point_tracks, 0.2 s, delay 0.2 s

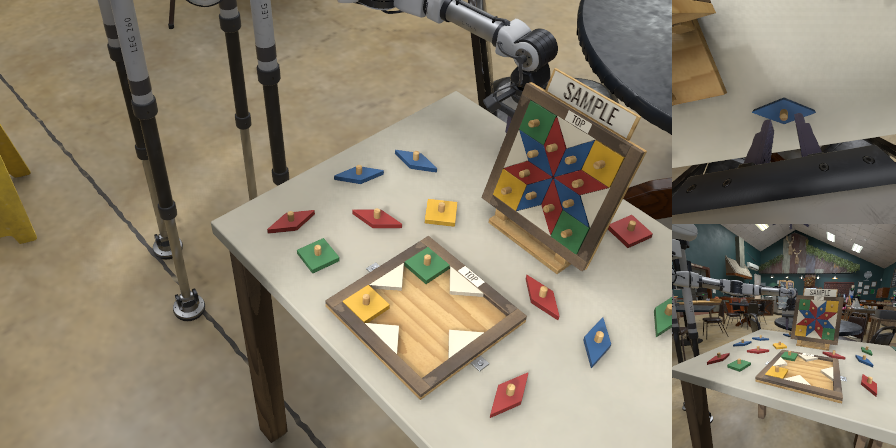R 375 -165 1642, 2 71 71, -64 -53 55, 30. Base. Camera 1921, -2 -70 -71
0: (525.9, 95.0, 1.557)
1: (526.9, 148.6, 1.628)
2: (508.1, 136.9, 1.656)
base: (0.000, 0.000, 0.000)

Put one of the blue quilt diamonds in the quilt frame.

0: (524.3, 105.7, 1.575)
1: (525.4, 158.3, 1.646)
2: (506.8, 146.6, 1.674)
